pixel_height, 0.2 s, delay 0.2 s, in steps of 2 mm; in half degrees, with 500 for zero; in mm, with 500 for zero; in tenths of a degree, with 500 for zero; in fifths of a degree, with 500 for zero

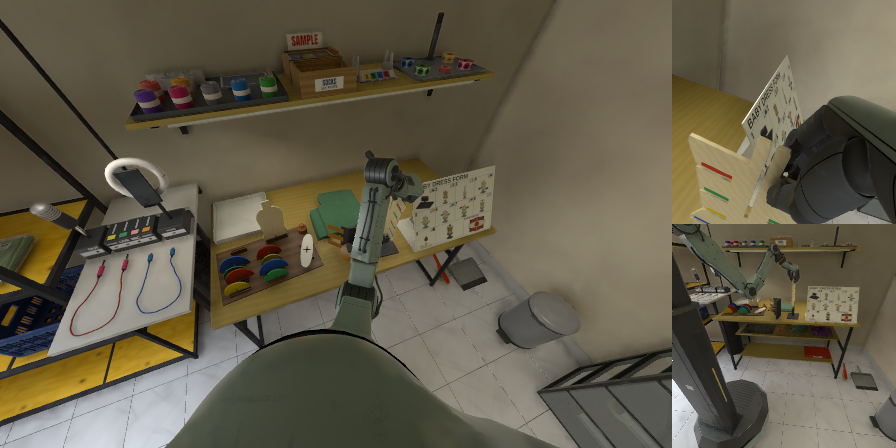R 224 546 600, -2 94 34, 96 -7 26, 0, tips 21 47 148, 32 65 150, 7 64 150, -14 52 67. Base. Head -10 49. Camera 1678, 0 76 65, 100 0 0

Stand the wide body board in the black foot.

R398199564507497500501t503530486i496484493m500486493r500500500 B500500500
